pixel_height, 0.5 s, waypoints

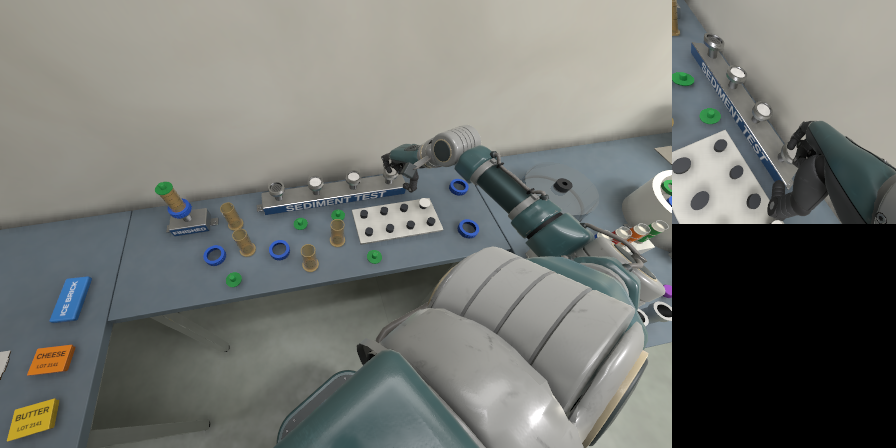R 163 602 519, -1 100 0, -58 -1 82, 31, tips 16 15 107, 16 79 109, 6 44 74, -10 40 66, -22 39 59. Base. Head -38 58. Camera 710, 0 85 53, 100 0 0

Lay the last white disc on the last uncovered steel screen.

R424195051501469500501t500500500i500500500m500500500r500500500l500500500 B500500500
